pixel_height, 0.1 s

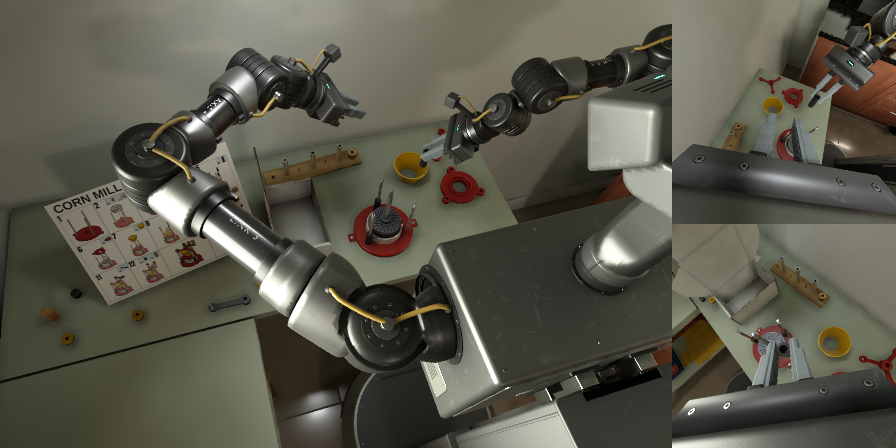R 236 838 679, -59 79 17, 27 0 96, 17. L 60 722 702, 69 64 33, 43 0 -90, 23. Base. Camera 1128, 2 87 50, 100 -2 0

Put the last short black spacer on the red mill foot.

R425164274500499500491 L355107405500500500500 B500500500
